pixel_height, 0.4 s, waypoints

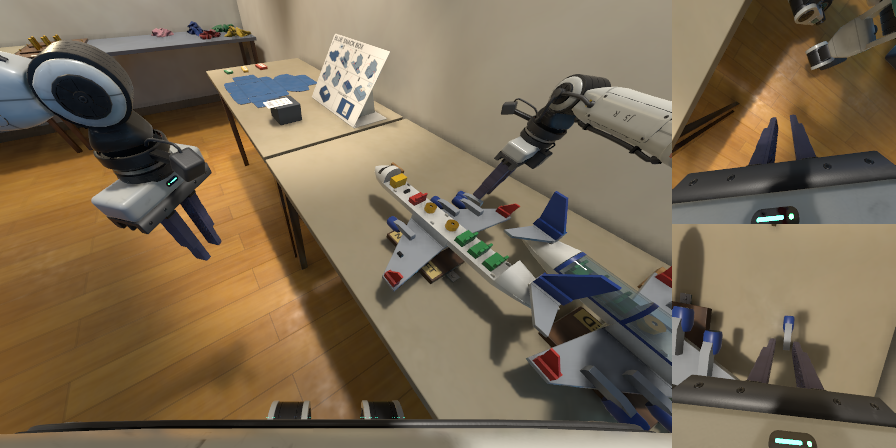R 411 408 479, -12 98 12, 84 3 54, 31. L -234 332 238, 0 100 0, -25 0 -97, 23. Base. Head 0 49. Camera 475, 0 75 66, 100 0 0

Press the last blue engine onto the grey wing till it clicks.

R484191062503495497500 L206245143500500500500 B500500500 E500500
